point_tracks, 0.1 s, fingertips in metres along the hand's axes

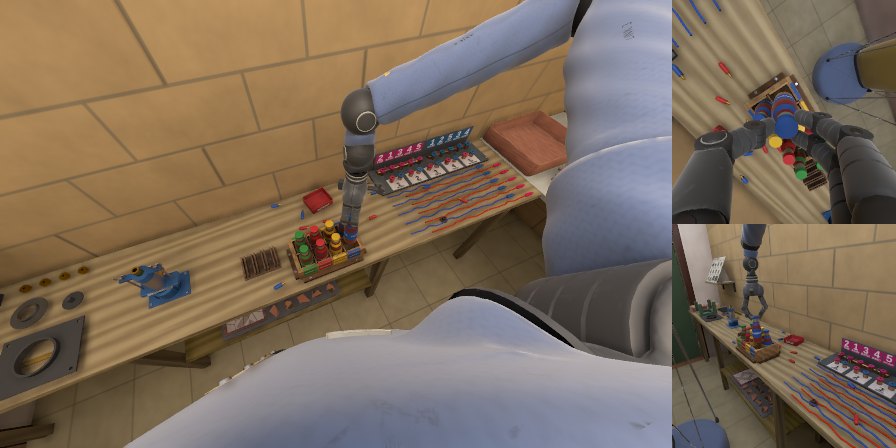R 54 -30 797, -1 56 83, -23 81 -54, 20, tips 0 -21 176, 15 22 177, -15 21 178. Base. Head -15 57. Camera 1737, 0 -54 -84
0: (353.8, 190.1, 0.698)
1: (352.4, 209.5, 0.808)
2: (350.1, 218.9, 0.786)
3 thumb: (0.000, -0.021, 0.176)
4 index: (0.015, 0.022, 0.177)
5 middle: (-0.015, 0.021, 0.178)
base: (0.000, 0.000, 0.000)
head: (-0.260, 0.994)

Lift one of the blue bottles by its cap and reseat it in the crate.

0: (353.8, 189.9, 0.697)
1: (352.0, 211.1, 0.803)
2: (350.5, 217.0, 0.790)
3 thumb: (0.000, -0.003, 0.169)
4 index: (0.015, 0.008, 0.173)
5 middle: (-0.015, 0.006, 0.172)
base: (0.000, 0.000, 0.001)
